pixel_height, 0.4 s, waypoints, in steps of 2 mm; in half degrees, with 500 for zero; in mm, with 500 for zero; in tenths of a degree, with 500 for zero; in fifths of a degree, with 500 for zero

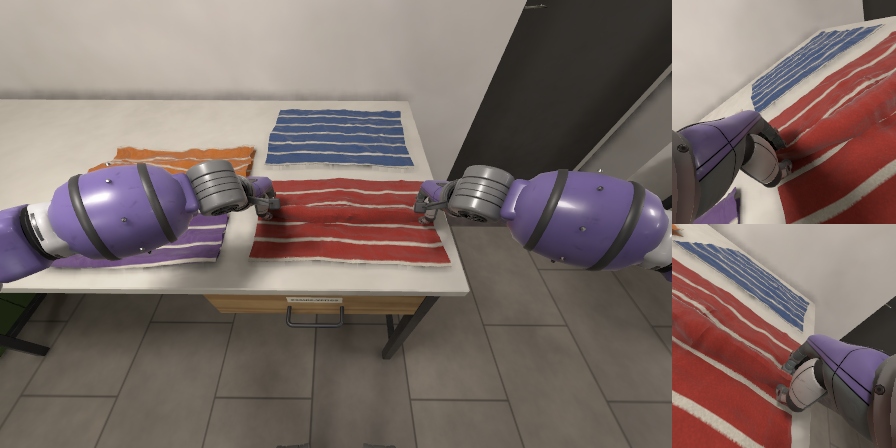R 200 468 384, -2 100 4, 3 -4 100, 7, tips 16 42 120, 21 61 123, 4 67 124, -13 65 122. L -158 468 395, 2 100 3, -3 3 -100, 4, tips 16 -44 120, 21 -59 123, 4 -65 124, -13 -64 121. Base. Head 0 52. Camera 1281, 0 79 62, 100 0 0

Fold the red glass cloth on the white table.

R421218405500501500493t500504499i500496500m500496500r500496500 L267214406500500500496t500496499i500504499m500504500r500504500 B500500500 E500501
